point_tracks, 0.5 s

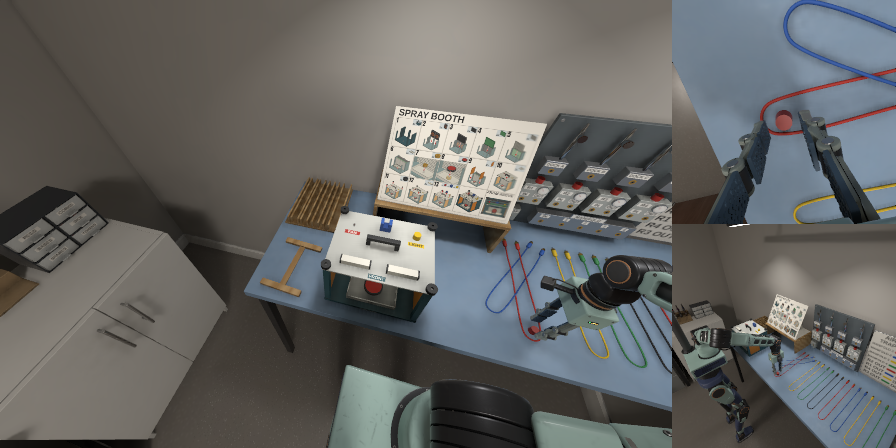R 565 279 668, -1 66 75, 27 -72 64, 37. Base. Head 15 49. Camera 732, 0 -66 -75
0: (573.4, 307.3, 0.578)
1: (543.9, 335.4, 0.650)
2: (538.2, 314.8, 0.686)
base: (0.000, 0.000, 0.000)
head: (0.269, 0.848)

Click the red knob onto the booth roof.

0: (568.7, 309.7, 0.590)
1: (540.3, 337.0, 0.662)
2: (535.0, 316.7, 0.699)
